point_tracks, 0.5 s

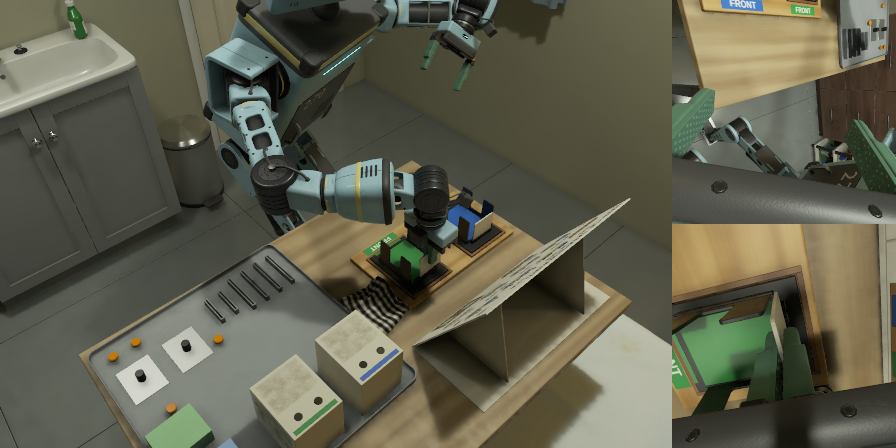R 208 72 1280, 11 67 73, 64 52 -57, 2. L 269 -376 1477, -40 92 5, -78 -31 -55, 110. Base. Camera 1029, -4 -72 -69
0: (429.6, 218.7, 1.192)
1: (425.7, 252.8, 1.287)
2: (433.1, 258.4, 1.274)
10: (460.1, 30.6, 1.471)
11: (423.0, 63.0, 1.441)
12: (457.8, 85.9, 1.512)
base: (0.000, 0.000, 0.000)

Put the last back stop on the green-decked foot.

0: (427.5, 223.0, 1.187)
1: (424.0, 257.2, 1.281)
2: (430.7, 262.3, 1.269)
